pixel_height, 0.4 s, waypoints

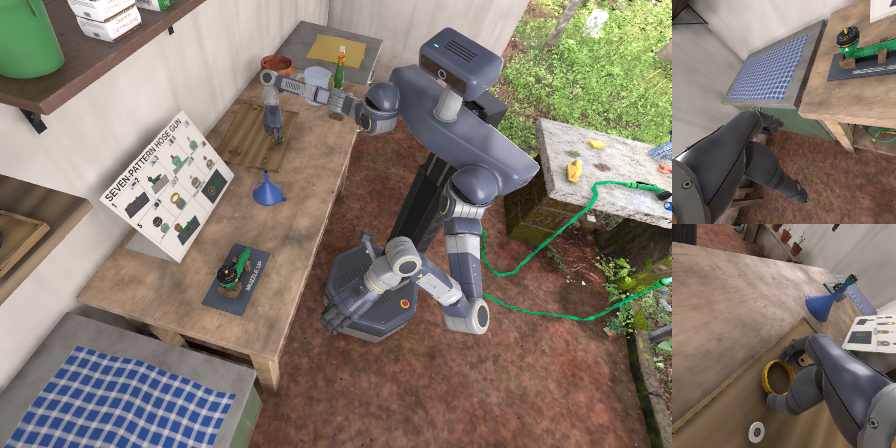R -153 958 1164, 0 100 0, 18 0 -98, 53, tips 15 12 125, 24 80 126, 6 80 125, -9 40 60, -20 39 54. L 111 809 324, 0 100 0, 86 0 50, 96, tips 15 12 123, 21 -106 124, 4 -106 125, -13 -107 122, -28 -104 102. Base. Camera 982, 9 80 59, 99 -11 0

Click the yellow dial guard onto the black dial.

R275131065500503500485t501515499i499492499m500492499r500500498l500501498 L343308173500500500500 B500500500
